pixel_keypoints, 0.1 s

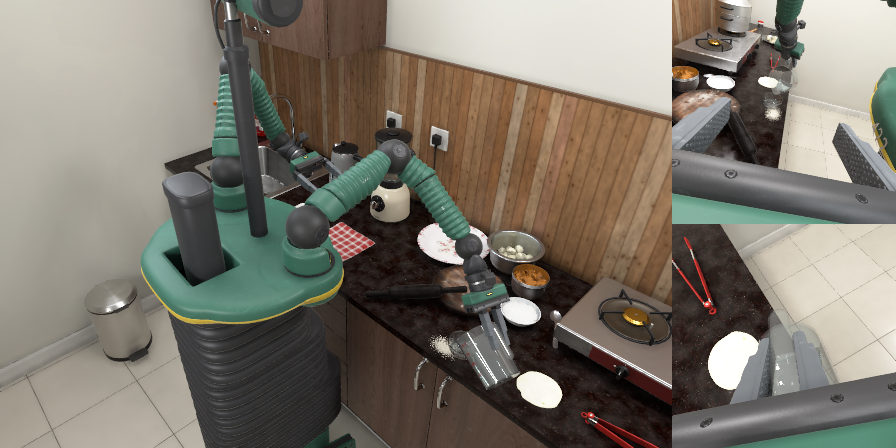R 426 309 1278, 28 95 -11, -92 24 -31, 22. L -19 -125 1597, 67 62 -42, -72 40 -57, 110. Base. Camera 2016, -2 -83 -56

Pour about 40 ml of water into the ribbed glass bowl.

R643603510663667500657670506 L470410500 B500500500
